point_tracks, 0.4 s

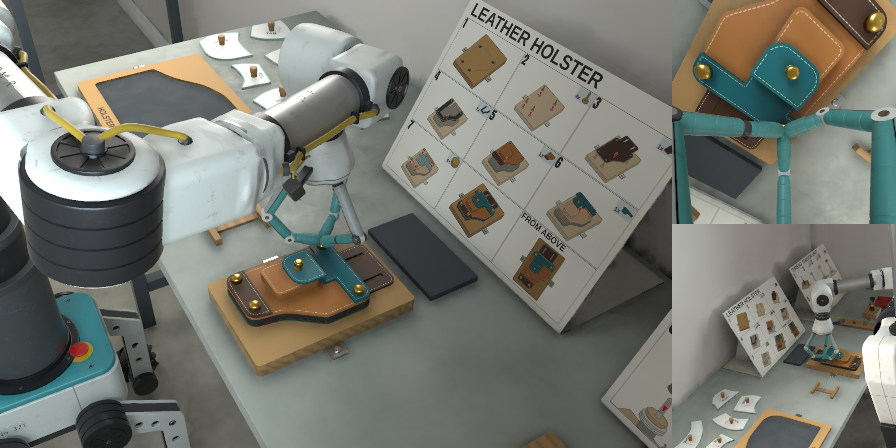R -19 41 1002, -1 76 65, -62 -51 60, 0, tips 0 -6 166, 5 3 166, -5 3 167. Base. Camera 704, 0 -76 -64
0: (320.2, 183.6, 0.924)
1: (325.3, 256.9, 0.996)
2: (316.6, 249.1, 1.007)
3: (0.000, -0.006, 0.166)
4: (0.005, 0.003, 0.166)
5: (-0.005, 0.003, 0.167)
base: (0.000, 0.000, 0.000)

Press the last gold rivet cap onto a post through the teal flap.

0: (320.1, 187.2, 0.928)
1: (329.8, 264.2, 0.993)
2: (311.9, 248.3, 1.018)
3: (0.000, -0.016, 0.167)
4: (0.015, 0.009, 0.168)
5: (-0.015, 0.009, 0.167)
